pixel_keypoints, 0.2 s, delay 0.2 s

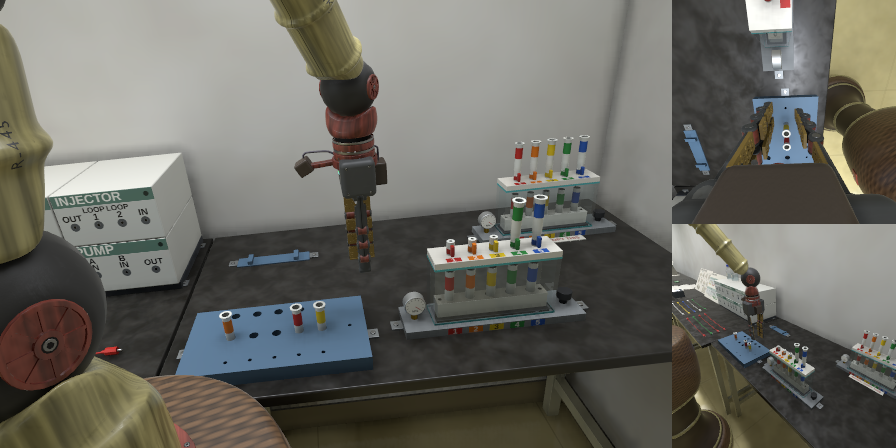R 46 51 772, 10 89 44, 6 43 -90, 35. Base. Camera 1352, -9 -90 -43

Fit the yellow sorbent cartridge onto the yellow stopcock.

R478486516485567515486592516 B500500500
